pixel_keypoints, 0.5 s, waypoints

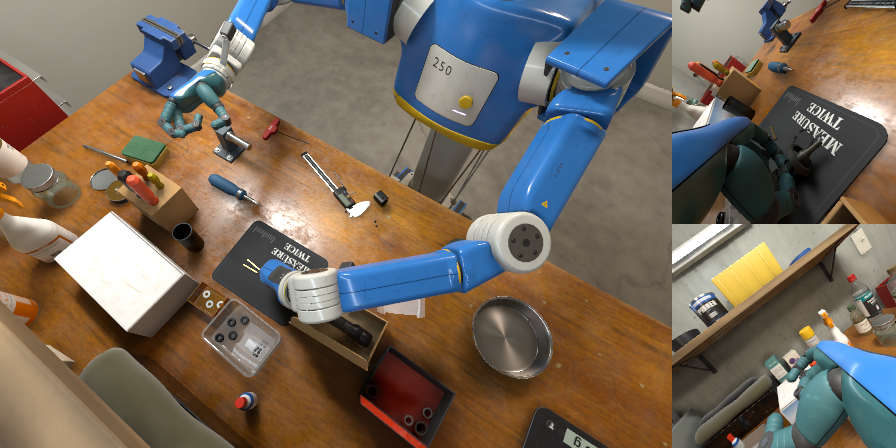R -246 -161 585, 33 91 -26, -94 30 -15, 29, tips 16 17 107, 16 77 107, 6 44 74. L -113 140 687, -6 52 85, 79 55 -27, 1, tips 17 -34 106, 19 -56 108, 7 -45 63. Base. Camera 688, 0 -44 -90

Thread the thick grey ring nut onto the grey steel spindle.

R348281500375354501351364502t499499500i500500500m500499499 L441565512449602512444596509t501495497i501508496m500500501 B500501500
